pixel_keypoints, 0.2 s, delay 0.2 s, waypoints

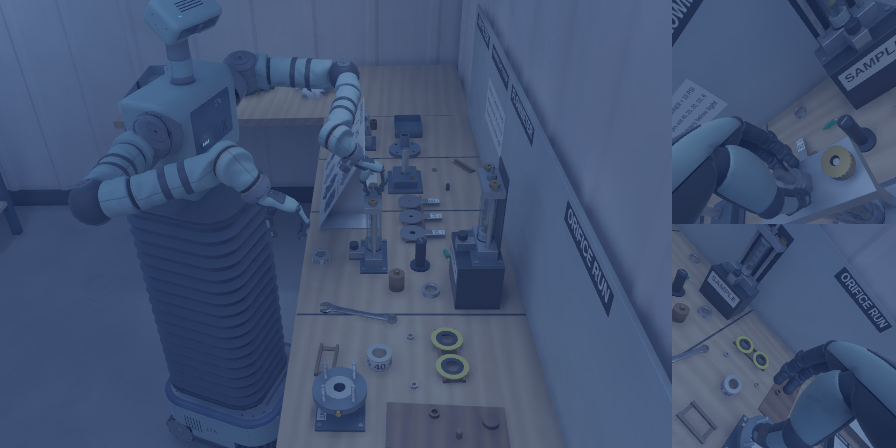R -103 19 1341, 4 82 56, 100 -1 -6, 40, tips 12 13 104, 20 65 105, 5 66 105. L 104 -92 1756, 5 82 56, -96 19 -20, 19, tips 13 -22 105, 21 -54 105, 6 -54 106. Base. Camera 1148, -4 -83 -56

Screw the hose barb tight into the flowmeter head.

R446439500436512500466511500t500499500i501500500m500500500 L535392500532450501540448499t502482495i499506498m499505497 B500499500
